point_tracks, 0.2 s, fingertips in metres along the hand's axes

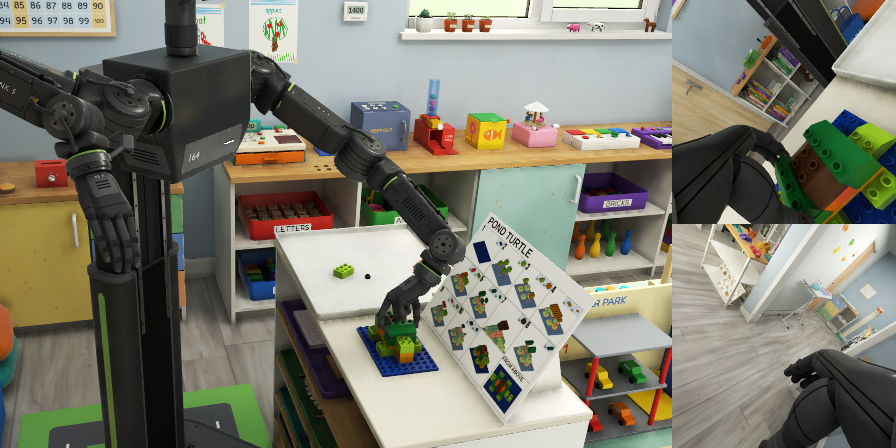R -325 38 1098, -5 91 40, 63 34 -70, 81, tips 13 -10 103, 18 89 104, 3 90 105, -11 90 102, -24 88 86. L 139 221 1613, -2 96 28, 97 -6 25, 58, tips 13 -3 104, 20 -73 105, 5 -73 105, -8 -36 47, -18 -35 43. Base. Camera 910, 5 -92 -40
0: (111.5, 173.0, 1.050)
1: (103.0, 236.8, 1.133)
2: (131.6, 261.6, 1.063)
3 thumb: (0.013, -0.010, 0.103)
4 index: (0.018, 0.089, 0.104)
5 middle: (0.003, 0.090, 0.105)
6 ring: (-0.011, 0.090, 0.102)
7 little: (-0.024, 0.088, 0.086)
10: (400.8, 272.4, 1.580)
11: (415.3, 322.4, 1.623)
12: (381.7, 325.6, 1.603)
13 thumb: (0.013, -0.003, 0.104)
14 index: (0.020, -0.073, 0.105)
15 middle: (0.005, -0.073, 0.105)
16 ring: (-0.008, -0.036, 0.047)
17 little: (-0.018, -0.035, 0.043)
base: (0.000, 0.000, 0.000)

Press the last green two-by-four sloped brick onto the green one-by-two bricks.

0: (111.9, 173.2, 1.050)
1: (103.3, 236.9, 1.133)
2: (132.0, 261.8, 1.063)
10: (400.9, 273.0, 1.581)
11: (412.7, 323.3, 1.622)
12: (384.7, 326.0, 1.606)
13 thumb: (0.013, -0.005, 0.104)
15 middle: (0.005, -0.072, 0.105)
16 ring: (-0.009, -0.036, 0.047)
17 little: (-0.018, -0.034, 0.043)
